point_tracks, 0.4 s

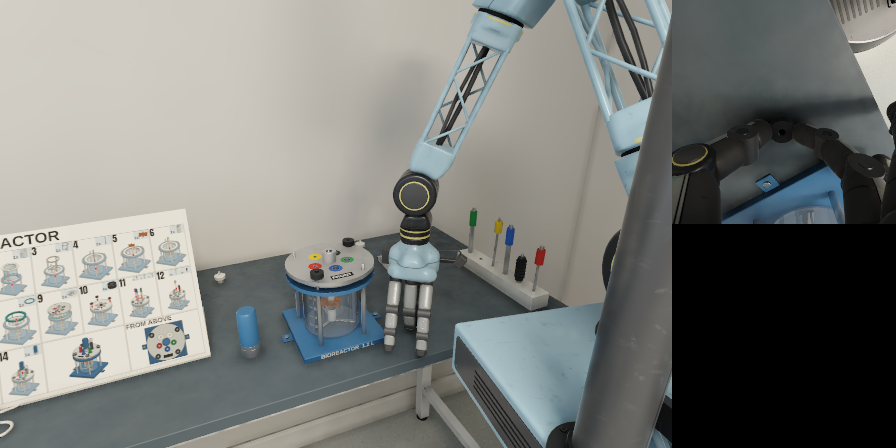R 162 197 876, 3 94 33, -29 33 -90, 19, tips 0 -24 175, 30 105 171, 0 18 177, -30 105 171. Base. Camera 535, -4 -93 -37
0: (412.8, 264.2, 0.836)
1: (411.9, 310.6, 0.893)
2: (409.7, 320.2, 0.858)
3: (0.000, -0.024, 0.175)
4: (0.030, 0.105, 0.171)
5: (0.000, 0.018, 0.177)
6: (-0.030, 0.105, 0.171)
base: (0.000, 0.000, 0.000)

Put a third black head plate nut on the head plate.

0: (414.2, 228.9, 0.808)
1: (412.8, 280.8, 0.858)
2: (411.4, 286.1, 0.836)
3: (0.000, -0.007, 0.169)
4: (0.030, 0.098, 0.176)
5: (0.000, -0.008, 0.165)
6: (-0.030, 0.099, 0.175)
